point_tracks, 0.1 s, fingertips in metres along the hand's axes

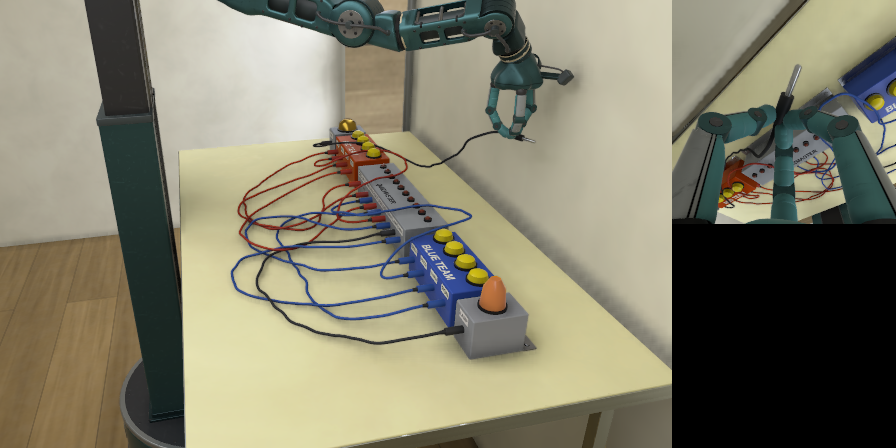R 352 -186 1243, 1 89 45, -85 24 -46, 5, tips 0 -17 152, 7 4 149, -6 3 149. Base. Camera 1417, -1 -89 -45
0: (516.1, 71.4, 1.189)
1: (513.3, 129.8, 1.249)
2: (504.4, 131.9, 1.238)
3 thumb: (0.000, -0.017, 0.152)
4 index: (0.007, 0.004, 0.149)
5 middle: (-0.006, 0.003, 0.149)
base: (0.000, 0.000, 0.000)

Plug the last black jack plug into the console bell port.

0: (517.6, 60.5, 1.179)
1: (518.2, 119.0, 1.244)
2: (502.0, 122.8, 1.223)
3 thumb: (0.000, 0.013, 0.133)
4 index: (-0.020, -0.012, 0.125)
5 middle: (0.023, -0.014, 0.123)
